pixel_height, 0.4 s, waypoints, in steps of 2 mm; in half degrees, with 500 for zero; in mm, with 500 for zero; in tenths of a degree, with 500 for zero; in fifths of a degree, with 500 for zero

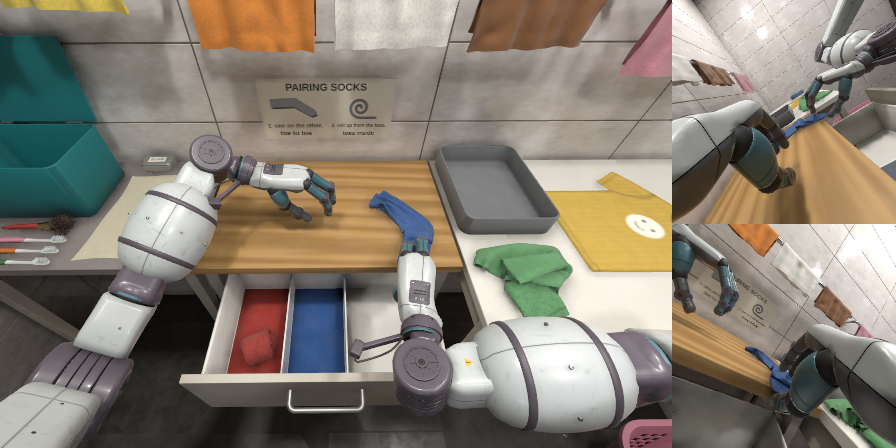R 153 545 368, 15 70 70, 15 -72 68, 40, tips 21 28 153, 30 88 154, 6 88 154. L -47 510 499, 50 87 0, -87 50 0, 36, tips 21 -30 153, 30 -86 154, 6 -86 154. Base. Head 0 48. Camera 1409, 0 74 67, 100 0 0

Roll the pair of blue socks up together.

R404271423500500500498t500501500i500501501m500500500 L315211449500500500501t500500500i500500500m500500500 B500500500 E500499
